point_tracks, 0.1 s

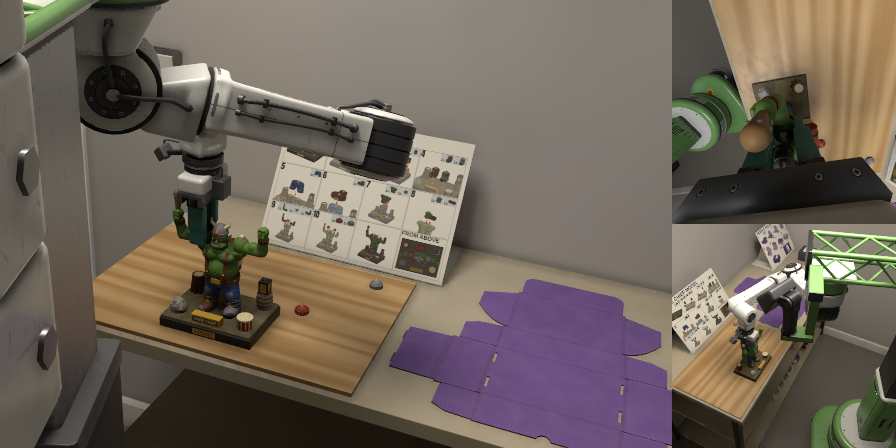R -234 17 1401, -7 90 44, 34 -39 86, 29. Base. Camera 1651, 7 -90 -43
0: (202.2, 169.4, 1.349)
1: (195.5, 238.1, 1.380)
2: (208.9, 227.0, 1.422)
base: (0.000, 0.000, 0.000)

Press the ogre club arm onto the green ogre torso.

0: (201.8, 168.5, 1.348)
1: (192.8, 239.4, 1.372)
2: (210.9, 224.5, 1.428)
